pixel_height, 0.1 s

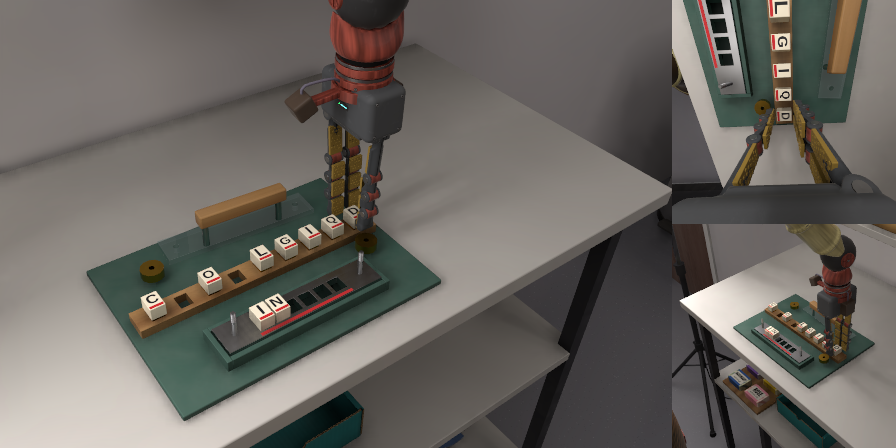R 41 547 699, 0 100 0, -59 0 81, 31. Camera 597, 2 64 77, 100 -3 0

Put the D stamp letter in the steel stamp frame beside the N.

R353205050500500500490
